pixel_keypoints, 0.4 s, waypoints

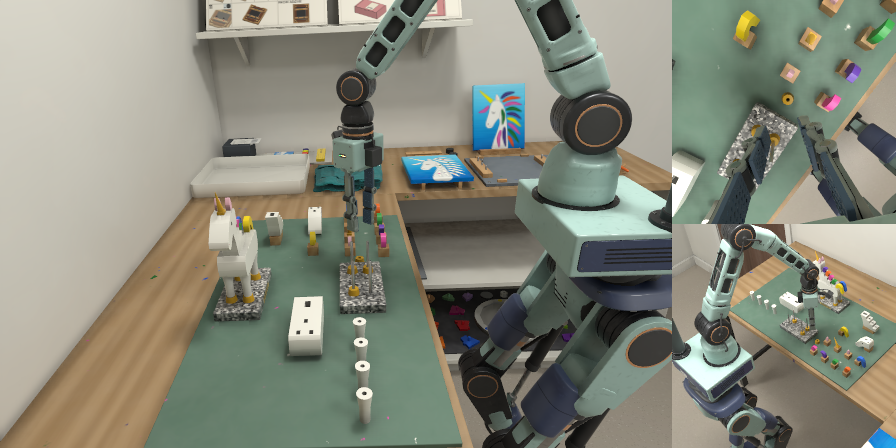R 54 -14 1012, 5 91 42, 69 -33 64, 39. Base. Camera 547, -4 -91 -42

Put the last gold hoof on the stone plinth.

R521428532510509536532499525
